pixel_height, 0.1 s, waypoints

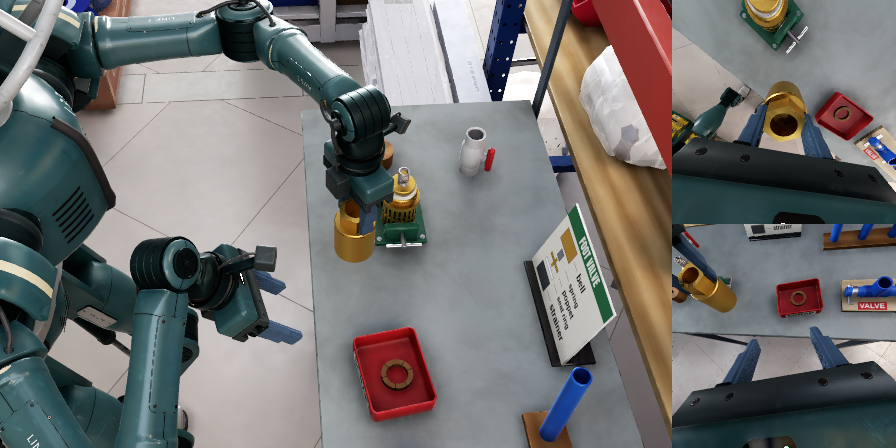R -64 869 523, 59 79 19, 31 0 -95, 70. L 36 891 705, 0 100 1, 54 1 -84, 46. Camera 1071, 1 79 61, 100 -1 0

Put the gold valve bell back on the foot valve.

R282310202500500500500 L361193214500475500489
